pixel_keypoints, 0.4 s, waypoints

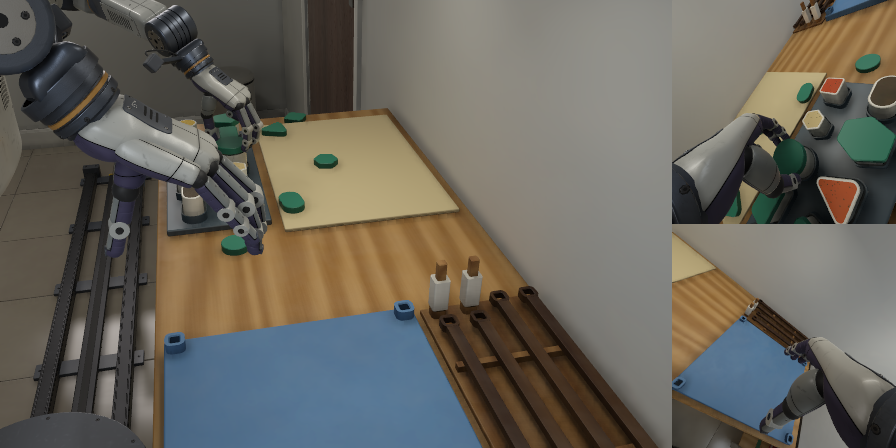R -134 11 588, 1 86 51, 98 -11 18, 96, tips 15 -12 123, 21 106 124, 4 106 125, -13 107 122, -28 104 102. L -199 -157 1258, 1 85 52, -95 -15 27, 51, tips 15 -14 124, 24 -80 125, 6 -80 125, -10 -42 56, -22 -42 51. Base. Camera 582, -1 -86 -51

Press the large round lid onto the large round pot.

R328326501 L389291505382380502409385506t504458486i497523495m499523493r500500500l500500500 B500500500
